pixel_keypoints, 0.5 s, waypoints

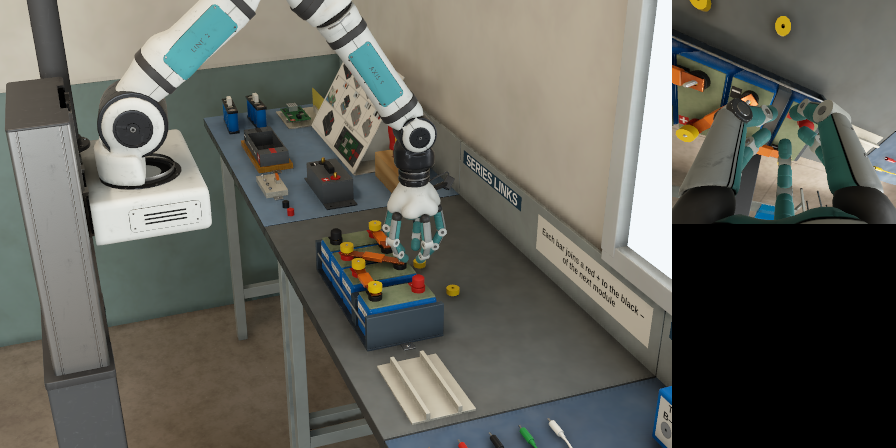R 154 53 1820, 3 90 44, -23 43 -87, 36, tips 0 -26 147, 24 -9 147, 16 20 147, -14 22 147, -25 -7 147. Base. Camera 1858, -3 -90 -44

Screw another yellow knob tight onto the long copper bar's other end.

R610455539598526536621541541t500500500i501501500m499501500r499500500l500499500 B500500500
